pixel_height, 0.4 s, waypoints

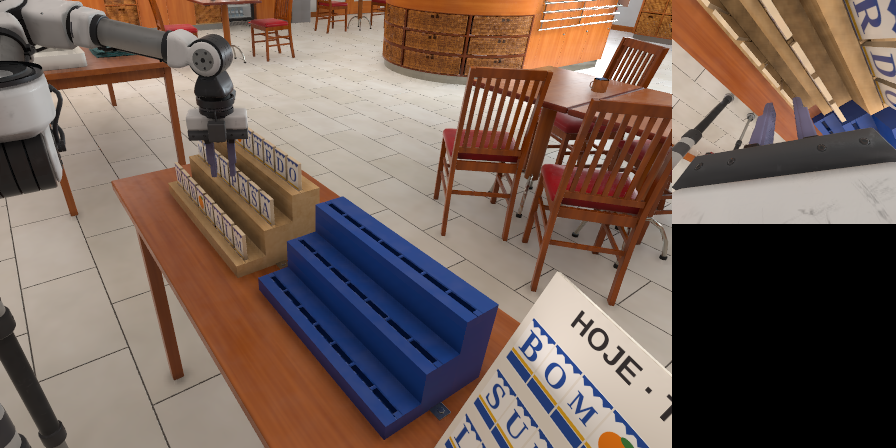R -220 403 856, 0 100 1, 99 0 16, 26. Base. Camera 592, 1 52 85, 100 -2 0

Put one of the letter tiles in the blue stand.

R227216093499449499500
